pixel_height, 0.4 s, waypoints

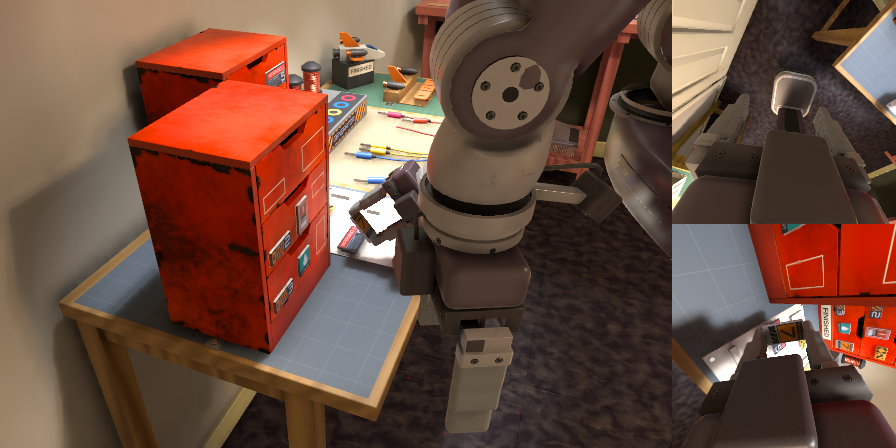R 51 503 748, -71 67 22, -61 -74 28, 54. L 86 320 289, 0 100 0, -6 0 100, 94. Base. Camera 591, 0 56 83, 100 1 0

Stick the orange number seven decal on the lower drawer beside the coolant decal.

R362230091516503533490 L450357271500500500500
